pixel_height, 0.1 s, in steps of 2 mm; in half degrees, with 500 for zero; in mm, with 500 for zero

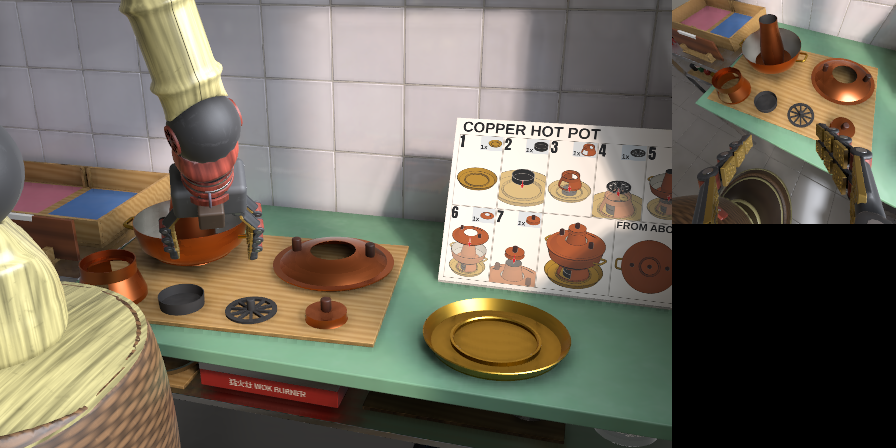R -186 448 992, -12 80 59, 98 1 19, 96. Camera 1419, -1 39 92, 100 3 0

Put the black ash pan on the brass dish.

R197248473501500500500
